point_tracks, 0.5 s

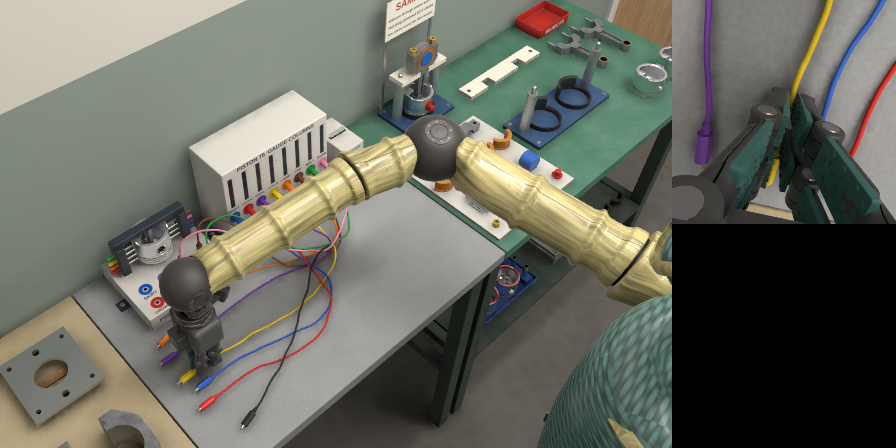R -238 246 1313, -1 65 76, 68 56 -48, 5. Camera 1174, 0 -66 -75
0: (195.6, 321.9, 1.222)
1: (200.4, 353.8, 1.319)
2: (208.7, 362.8, 1.307)

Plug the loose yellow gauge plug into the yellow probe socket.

0: (191.6, 309.3, 1.147)
1: (189.6, 303.5, 1.264)
2: (200.3, 307.9, 1.266)
